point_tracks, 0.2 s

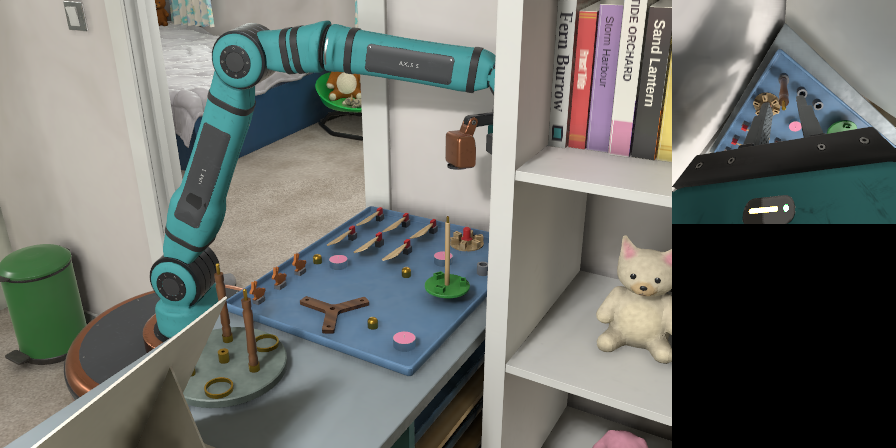R 347 -75 1467, 5 91 42, 25 39 -88, 35. Camera 1494, -6 -91 -42
0: (509.9, 128.7, 1.417)
1: (501.0, 181.3, 1.491)
2: (513.6, 190.7, 1.442)

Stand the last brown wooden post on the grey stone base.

0: (509.0, 142.5, 1.429)
1: (500.3, 194.0, 1.503)
2: (512.8, 203.7, 1.455)
